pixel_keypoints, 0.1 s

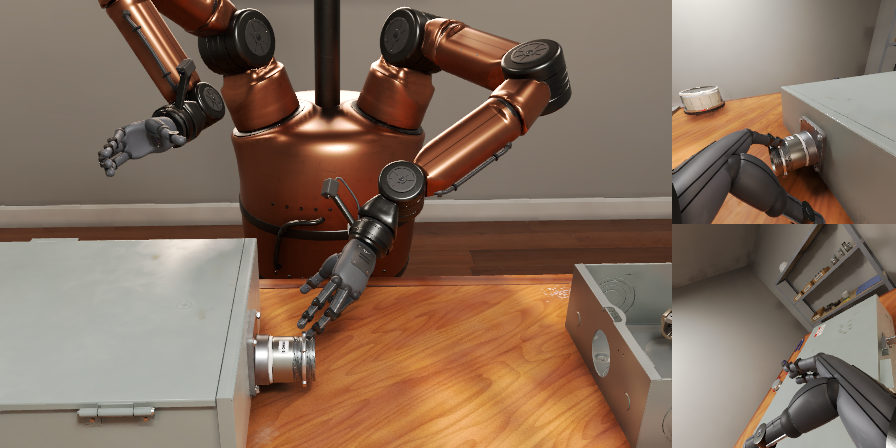R -261 -103 999, 35 36 -87, -93 25 -27, 81, tips 13 -10 103, 18 89 104, 3 90 105, -11 90 102. L -40 113 1014, -70 66 26, -6 -42 91, 81, tips 13 11 103, 20 -89 104, 7 -102 101, -8 -34 55. Camera 634, 0 -90 -44

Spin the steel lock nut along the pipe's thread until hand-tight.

R299354500345374500271399500 L531543522470597520471652527t500501500i500499500m498519504r500500500
